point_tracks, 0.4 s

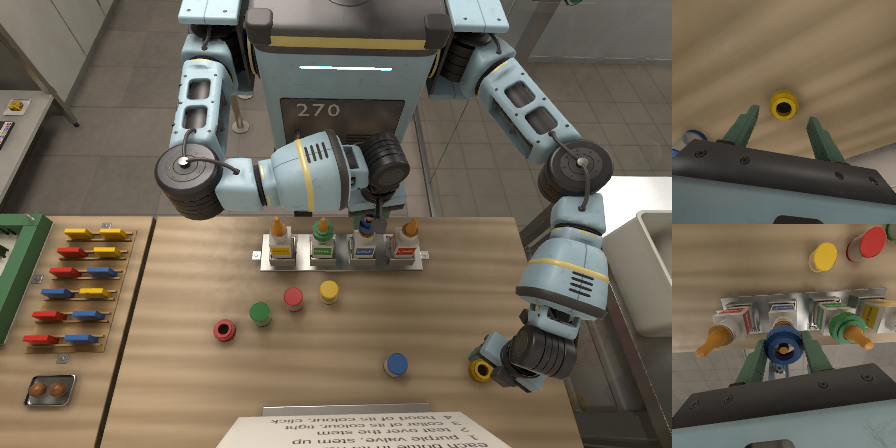R 72 -6 780, -5 48 87, -98 15 -13, 47. L 329 308 762, -4 48 87, 78 56 -28, 68. Base. Camera 863, 4 -48 -88
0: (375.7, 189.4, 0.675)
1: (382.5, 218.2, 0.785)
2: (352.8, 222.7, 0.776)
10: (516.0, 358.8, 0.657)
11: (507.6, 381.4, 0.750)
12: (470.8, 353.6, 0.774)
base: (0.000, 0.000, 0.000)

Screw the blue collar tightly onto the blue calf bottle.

0: (373.7, 197.6, 0.699)
1: (378.4, 224.9, 0.808)
2: (353.9, 228.6, 0.800)
10: (516.0, 358.8, 0.657)
11: (507.5, 381.4, 0.750)
12: (470.7, 353.6, 0.774)
